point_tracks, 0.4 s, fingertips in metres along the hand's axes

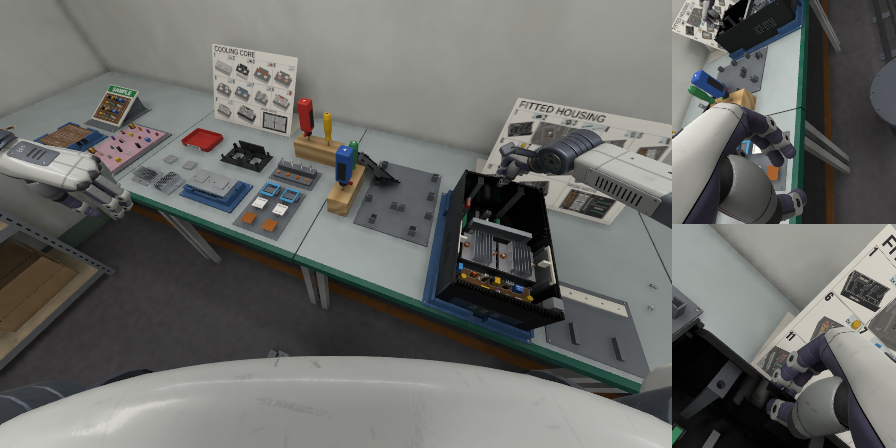R 499 -130 693, 2 54 84, 26 -81 52, 0, tips 15 39 124, 24 54 125, 7 51 125, -10 43 56, -22 42 51. L -429 -23 428, 0 58 81, -100 7 -5, 30, tips 15 -24 124, 23 -69 125, 7 -69 125, -10 -40 66, -22 -39 60. Base. Head 0 54. Camera 611, 0 -58 -81
0: (526.7, 147.6, 0.592)
1: (500.2, 182.5, 0.688)
2: (499.4, 177.8, 0.698)
3 thumb: (0.015, 0.039, 0.124)
4 index: (0.024, 0.054, 0.125)
5 middle: (0.007, 0.051, 0.125)
6 ring: (-0.010, 0.043, 0.056)
7 little: (-0.022, 0.042, 0.051)
10: (37.6, 158.5, 0.330)
11: (91.4, 211.4, 0.427)
12: (119.3, 209.7, 0.429)
13 thumb: (0.015, -0.024, 0.124)
14 index: (0.023, -0.069, 0.125)
15 middle: (0.007, -0.069, 0.125)
16 ring: (-0.010, -0.040, 0.066)
17 little: (-0.022, -0.039, 0.060)
base: (0.000, 0.000, 0.000)
head: (0.001, 0.949)

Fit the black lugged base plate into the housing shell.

0: (526.5, 147.8, 0.593)
1: (500.5, 185.5, 0.682)
2: (498.8, 175.3, 0.705)
3 thumb: (0.016, 0.023, 0.124)
4 index: (0.024, 0.068, 0.125)
5 middle: (0.007, 0.069, 0.125)
6 ring: (-0.010, 0.042, 0.058)
7 little: (-0.021, 0.040, 0.054)
10: (37.6, 158.3, 0.330)
11: (91.3, 211.3, 0.427)
12: (119.3, 209.6, 0.429)
13 thumb: (0.015, -0.024, 0.125)
17 little: (-0.021, -0.039, 0.060)
head: (0.001, 0.948)
